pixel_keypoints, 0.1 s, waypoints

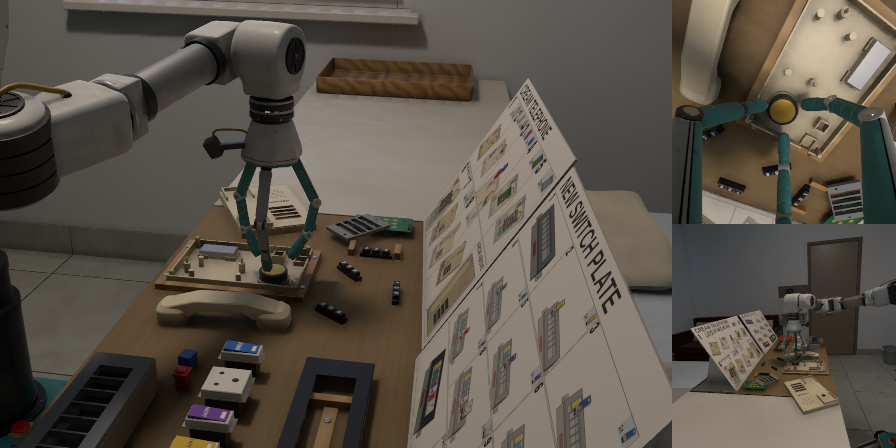R -92 44 1075, -3 92 40, 15 -39 91, 46, tips 0 -29 199, 26 15 200, -25 14 199. Camera 1295, 2 -92 -40

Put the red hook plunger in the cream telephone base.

R430428476425560481435534474t500505501i495497500m504498501
